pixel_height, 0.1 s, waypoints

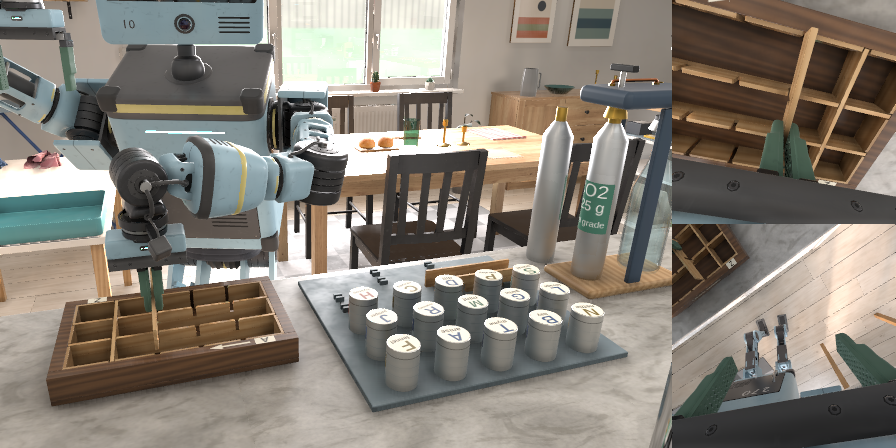R -524 115 991, 0 100 0, -100 0 3, 110. L -282 423 769, -2 100 7, -95 0 -32, 4. Base. Camera 505, 0 35 94, 100 -1 0

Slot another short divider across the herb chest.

R036082390 L154308071500500500496 B500500500
